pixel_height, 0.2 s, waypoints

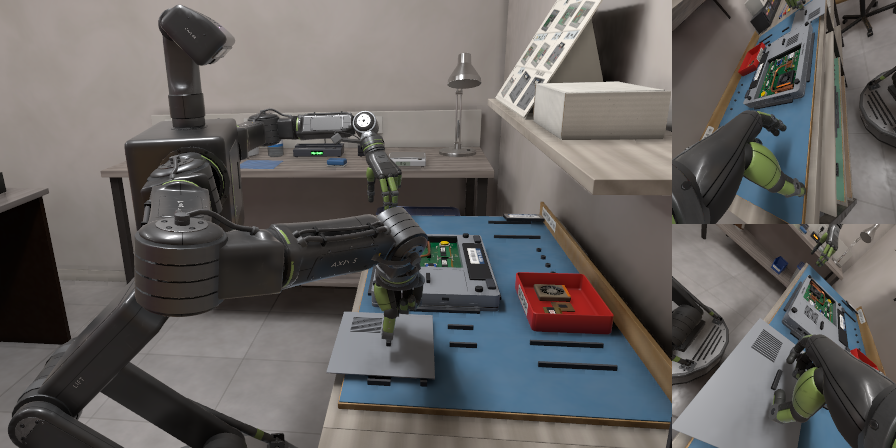R 72 439 796, -1 100 0, 14 0 99, 27, tips 16 17 106, 16 76 108, 6 44 74, -10 40 66, -22 39 60. L 107 403 1436, -1 100 1, -43 -1 90, 86, tips 15 3 125, 24 -98 126, 6 -97 125, -10 -40 66, -22 -39 60. Base. Camera 485, -1 31 95, 100 3 0

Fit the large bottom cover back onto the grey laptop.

R388331039500500500499t500500500i500500500m500500501r500500501l501500500 L379201082500500500501t499500500i500500500m500499500r500500500l500500500
